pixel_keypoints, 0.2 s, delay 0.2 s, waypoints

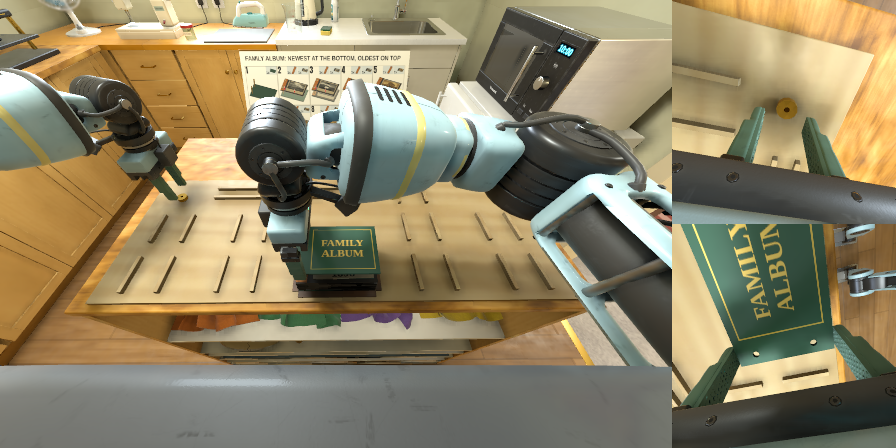R -61 41 406, 2 62 79, 1 79 -62, 100. L -399 -89 557, 1 61 79, -1 -79 61, 42. Base. Head 0 52. Camera 437, 0 -62 -79

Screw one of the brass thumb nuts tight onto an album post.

R454463500468496496463576503 L307381505344432505334458505 B500500500 E499499
